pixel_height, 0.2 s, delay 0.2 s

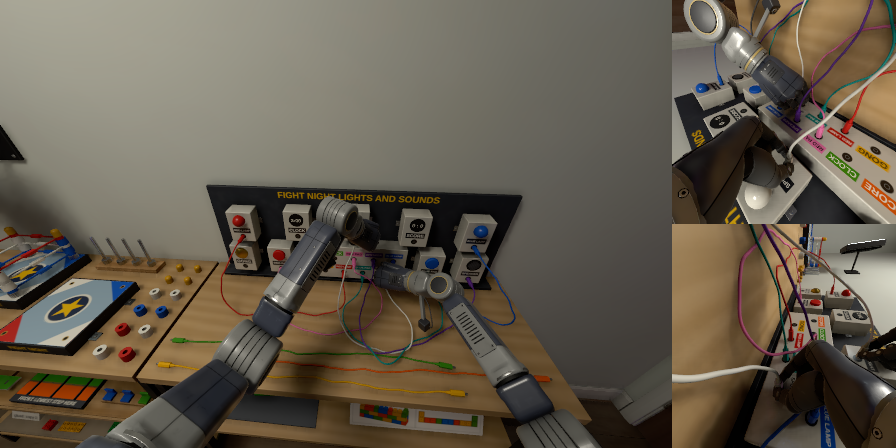R 153 569 569, 1 60 80, -99 -9 8, 1, tips 15 34 124, 16 56 125, 7 45 63, -10 43 56, -22 42 51. L 58 422 576, -20 55 81, -90 -43 7, 0, tips 14 -36 124, 16 -57 125, 7 -45 63, -10 -43 56, -22 -42 51. Base. Camera 627, 0 54 84, 100 0 0

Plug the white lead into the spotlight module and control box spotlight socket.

R382276056500500500502t500497500i499506500m499499509r500497507l501498506 L355239204500500500503t500503500i499498500m500500501r500500500l500500500 B500500500
